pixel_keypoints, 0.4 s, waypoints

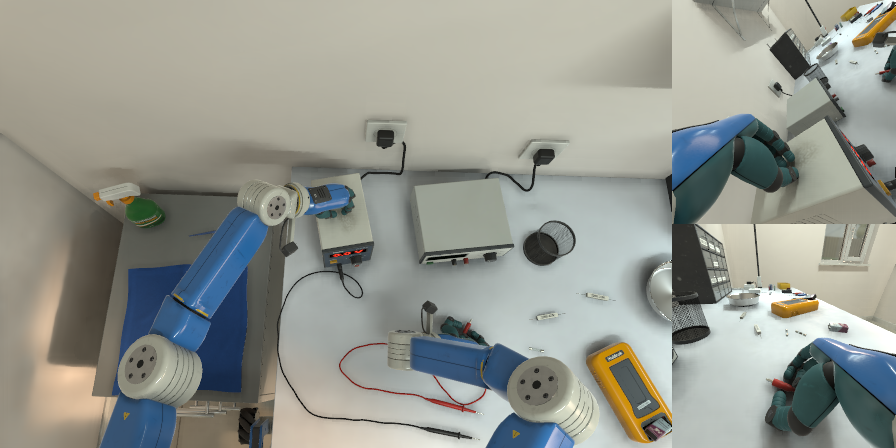R 298 237 1115, 35 -27 90, 84 51 -17, 12, tips 17 28 106, 18 66 108, 6 43 74. L 4 -27 1036, 16 23 96, -89 45 5, 8, tips 15 -35 124, 21 -58 125, 4 -58 126. Base. Camera 1893, -1 -31 -95

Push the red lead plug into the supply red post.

R622692502623647502633657503t500504500i500495500m500500500 L491458513493489512509477511t503510502i500500500m500500499 B500500500
